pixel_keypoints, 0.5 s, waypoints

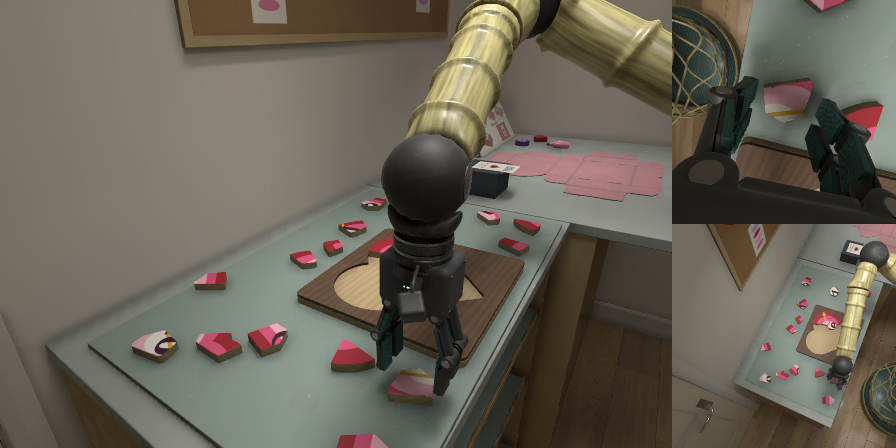R 99 165 504, 4 91 40, -82 -20 54, 61. Camera 417, -4 -92 -40

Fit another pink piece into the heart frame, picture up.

R583583498612730498549692497
